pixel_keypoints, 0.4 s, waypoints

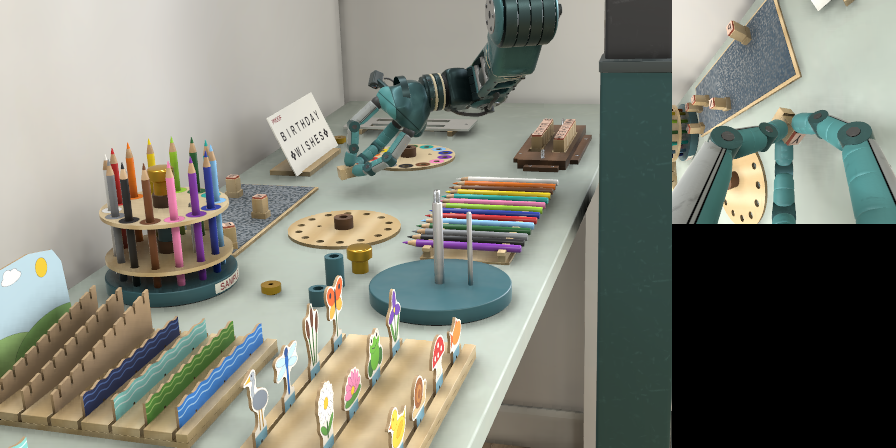R 29 -99 1785, -69 72 9, 70 63 34, 10, tips 0 -5 151, 15 9 152, -15 8 152. Base. Camera 515, -6 -95 -31

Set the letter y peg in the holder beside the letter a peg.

R545299506512400501522406502t500503498i488495494m511495494 B500500500
